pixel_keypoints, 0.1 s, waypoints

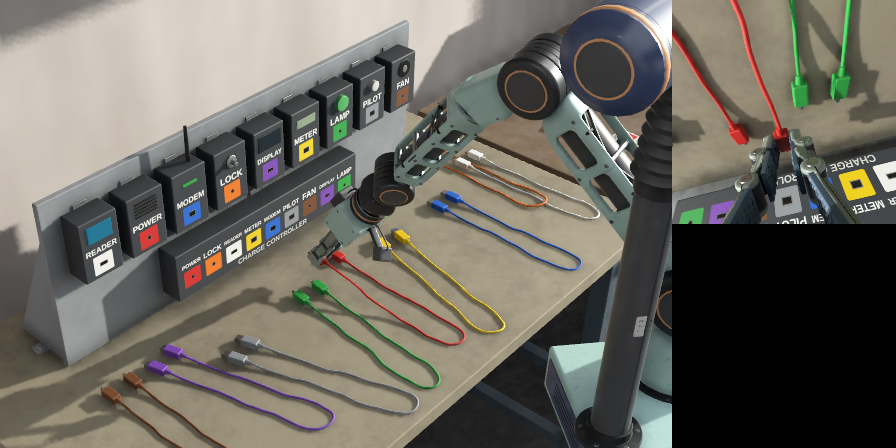R -24 51 1914, -42 43 80, -69 42 -59, 15. Base. Camera 1209, 0 -81 -58

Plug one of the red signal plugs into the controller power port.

R485508475461548474454556479
